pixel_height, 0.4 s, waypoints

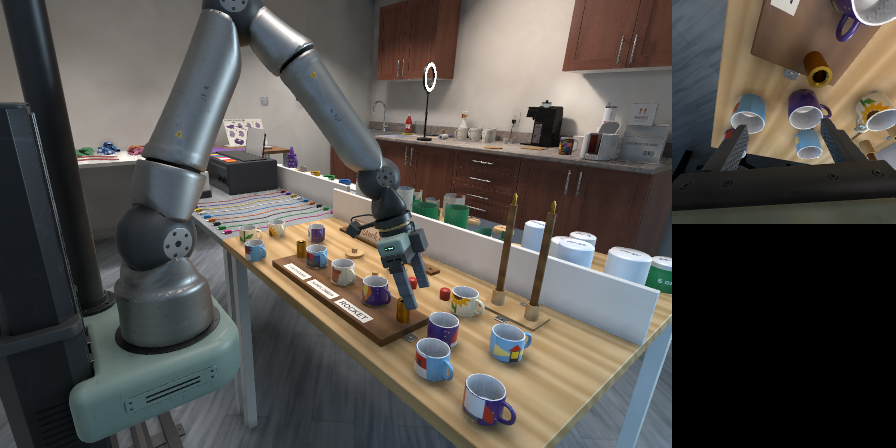R 157 337 628, 35 92 -17, 44 0 90, 84. Base. Camera 455, 0 31 95, 100 -1 0

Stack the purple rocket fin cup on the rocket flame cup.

R472349093518507533500
